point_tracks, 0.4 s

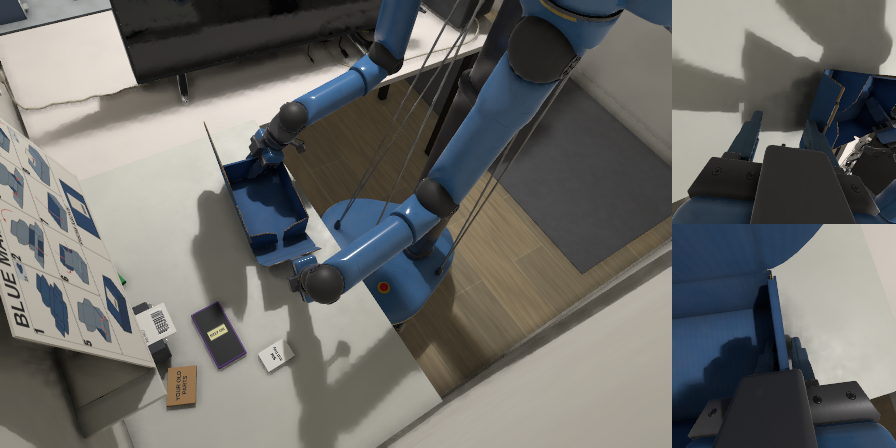R -243 -153 1296, -61 52 61, -41 -85 32, 22. L -89 122 1109, -30 2 95, -29 -95 -7, 60. Base. Camera 1877, 11 -51 -85
0: (271.0, 142.0, 1.223)
1: (251.4, 174.7, 1.289)
2: (246.2, 162.5, 1.303)
10: (310.4, 278.3, 0.995)
11: (293.1, 257.9, 1.106)
12: (303.0, 289.3, 1.112)
base: (0.000, 0.000, 0.000)

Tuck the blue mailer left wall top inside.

0: (271.7, 143.4, 1.230)
1: (251.6, 175.6, 1.295)
2: (246.5, 163.4, 1.308)
10: (301.6, 252.9, 0.997)
11: (284.5, 231.9, 1.105)
12: (293.9, 263.3, 1.116)
